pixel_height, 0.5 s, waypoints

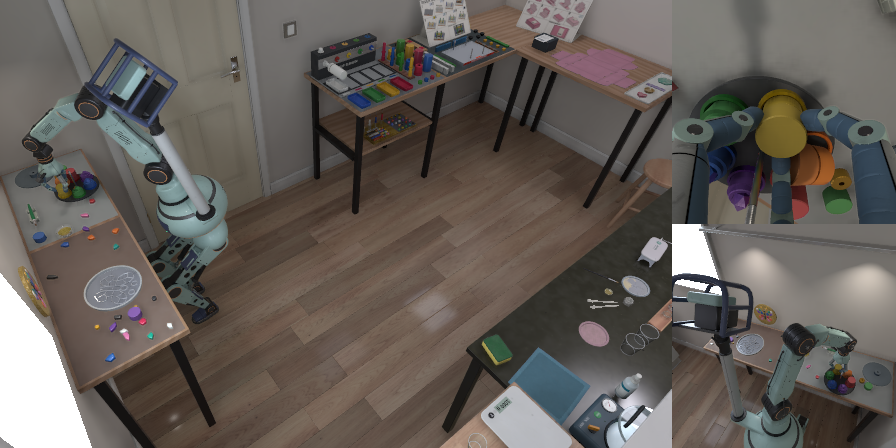R -1200 1354 1538, -1 100 0, -85 -1 53, 36, tips 0 -29 147, 21 12 146, -24 10 145. Base. Camera 1411, 1 71 70, 100 -1 0

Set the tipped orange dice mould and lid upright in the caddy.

R060186059499498499507t500495500i504502500m496503500 B500499500
